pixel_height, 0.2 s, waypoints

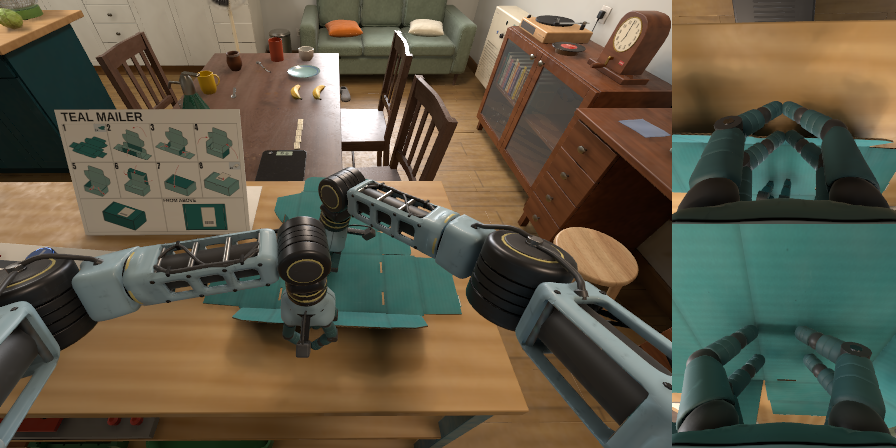R -29 576 431, -19 98 3, -2 3 -100, 37, tips 19 -34 130, 19 19 128, -19 30 131, -19 -31 130. L -43 530 232, -1 100 -6, -100 -1 2, 0, tips 19 5 130, 19 -8 130, -19 -6 129, -19 9 131. Base. Head 0 47. Camera 596, 0 73 69, 100 0 0

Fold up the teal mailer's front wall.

R322261008497500502508t500503500i500511503m500500500r500500500 L313305075502500500500t500497499i500503499m500501501r500496499 B500500500
